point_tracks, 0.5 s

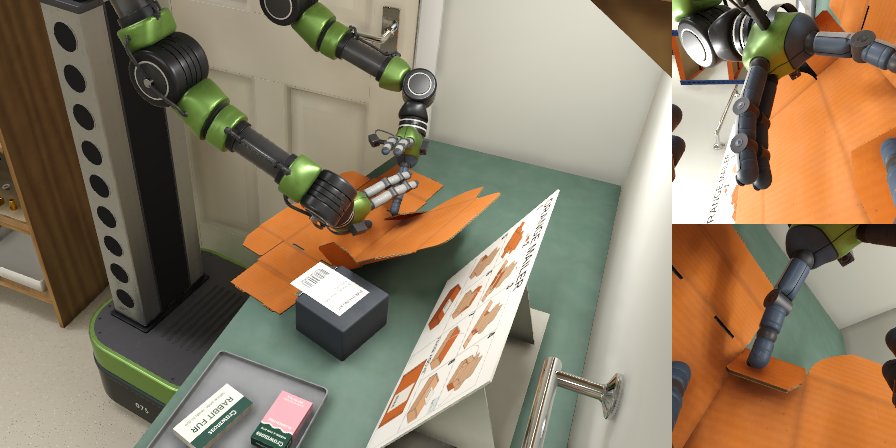R 99 -40 1384, 67 -17 73, 53 -58 -62, 126, tips 0 -73 146, 12 74 147, -12 74 147. L 114 -86 1377, -31 65 -69, 9 74 66, 126, tips 0 75 145, 12 -74 147, -12 -74 147. Base. Camera 908, 2 -78 -62
0: (345.4, 212.3, 1.296)
1: (364.7, 224.1, 1.429)
2: (407.2, 179.7, 1.338)
3: (0.000, -0.073, 0.146)
4: (0.012, 0.074, 0.147)
5: (-0.012, 0.074, 0.147)
10: (407.3, 143.9, 1.460)
11: (394.2, 207.3, 1.426)
12: (391.6, 148.7, 1.329)
13: (0.000, 0.075, 0.145)
14: (0.012, -0.074, 0.147)
15: (-0.012, -0.074, 0.147)
base: (0.000, 0.000, 0.000)

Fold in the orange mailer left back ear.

0: (342.5, 216.8, 1.305)
1: (362.5, 229.2, 1.437)
2: (403.7, 184.1, 1.348)
3: (0.000, -0.103, 0.127)
10: (416.9, 132.2, 1.483)
11: (403.9, 189.6, 1.440)
12: (402.5, 141.3, 1.360)
13: (0.000, 0.058, 0.146)
14: (0.012, -0.057, 0.147)
15: (-0.012, -0.055, 0.147)
